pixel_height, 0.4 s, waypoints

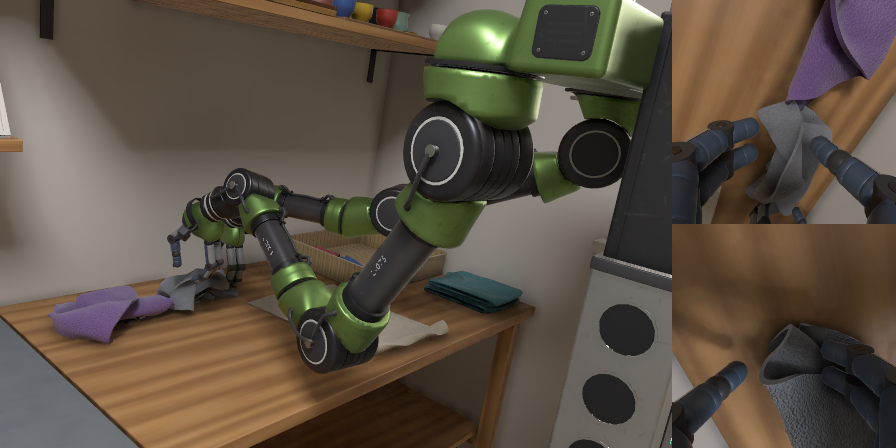R -210 500 1404, -8 99 7, 58 10 -81, 59, tips 0 -38 145, 12 38 146, -12 37 146. L -249 419 1191, -23 95 21, -89 -29 35, 40, tips 0 29 145, 12 -28 146, -12 -28 146. Base. Camera 533, 3 23 97, 99 -13 0

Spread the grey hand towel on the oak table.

R222275029500500500483t500508500i500493500m500493499 L188267114500500500501t500500500i500500500m500500500 B500500500
